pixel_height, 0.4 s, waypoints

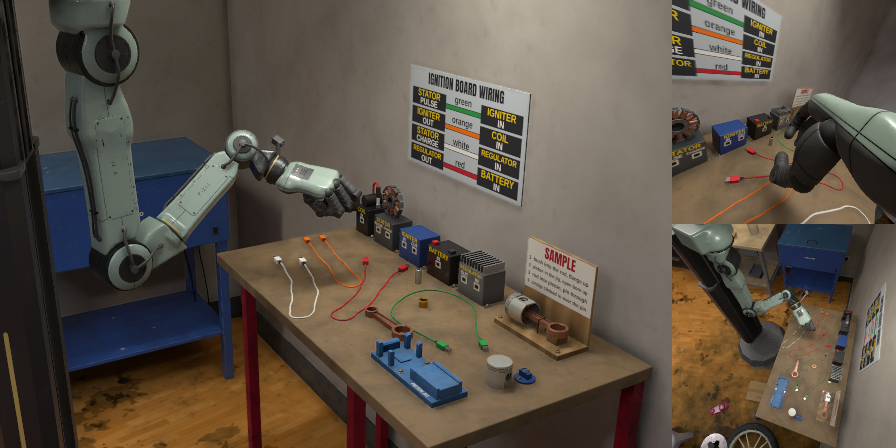R 14 586 1649, 48 85 22, 80 -32 -51, 15, tips 22 33 129, 23 80 130, 8 52 90, -13 48 80. Base. Camera 734, 0 35 94, 100 0 0

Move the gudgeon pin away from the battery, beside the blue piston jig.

R342225121500500500501t500500501i500500500m500500499r500500501 B500500500
